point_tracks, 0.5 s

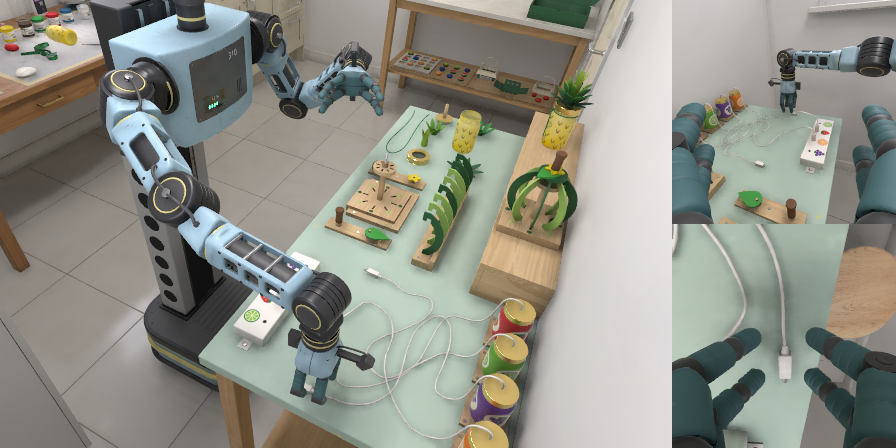R -33 280 821, -5 75 66, -35 60 -72, 32, tips 18 -24 131, 19 24 131, -19 24 131, -19 -24 131. L 35 -278 1068, -7 71 -70, -100 -5 5, 112, tips 19 66 131, 19 -66 131, -19 -66 131, -19 66 131. Base. Camera 794, 7 -75 -66
0: (318.7, 341.6, 0.742)
1: (321.9, 369.1, 0.840)
2: (310.9, 394.1, 0.802)
3: (0.018, -0.024, 0.131)
4: (0.019, 0.024, 0.131)
5: (-0.019, 0.024, 0.131)
6: (-0.019, -0.024, 0.131)
10: (352.6, 76.6, 1.152)
11: (321.6, 100.9, 1.071)
12: (378.9, 103.2, 1.065)
13: (0.019, 0.066, 0.131)
14: (0.019, -0.066, 0.131)
15: (-0.019, -0.066, 0.131)
16: (-0.019, 0.066, 0.131)
base: (0.000, 0.000, 0.000)

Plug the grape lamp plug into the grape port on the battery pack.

0: (318.4, 351.8, 0.758)
1: (319.8, 381.8, 0.849)
2: (312.6, 397.9, 0.824)
3: (0.018, -0.015, 0.131)
4: (0.019, 0.014, 0.131)
5: (-0.019, 0.013, 0.131)
6: (-0.019, -0.016, 0.131)
10: (352.6, 76.6, 1.152)
11: (321.6, 100.9, 1.072)
12: (378.9, 103.2, 1.065)
